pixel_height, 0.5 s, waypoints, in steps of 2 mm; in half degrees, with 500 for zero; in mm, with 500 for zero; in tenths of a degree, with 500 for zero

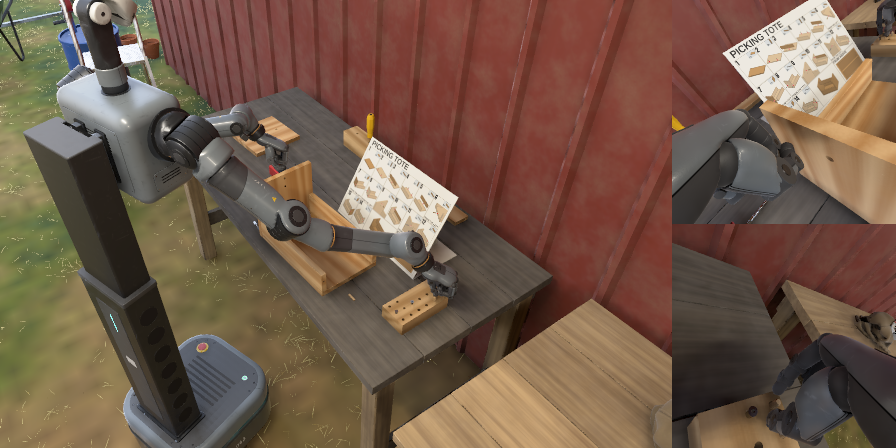R 294 1204 1072, 4 100 0, 97 -4 -22, 7, tips 17 30 124, 25 63 125, 6 44 75, -13 40 67. L -212 1079 1529, 4 97 -24, -99 0 -16, 0, tips 37 -63 102, 25 -43 65, 6 -40 65, -13 -37 60. Base. Camera 2048, -1 66 76, 100 1 0

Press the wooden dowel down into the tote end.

R441292422500500500493t500510500i499489500m500500500r500500500 L278169484t500499499i500501500m500501500r500500500 B500500500
